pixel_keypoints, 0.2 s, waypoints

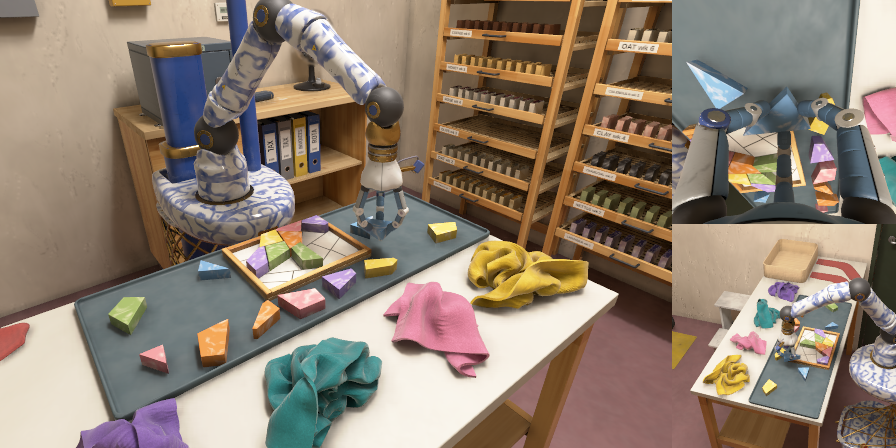R 96 -4 944, 1 88 47, -9 47 -88, 37, tips 0 -27 146, 23 13 145, -23 13 146. Base. Camera 531, -1 -88 -48

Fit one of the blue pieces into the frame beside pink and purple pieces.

R530417510526486502532498518t500505499i494497498m507496498 B500500500
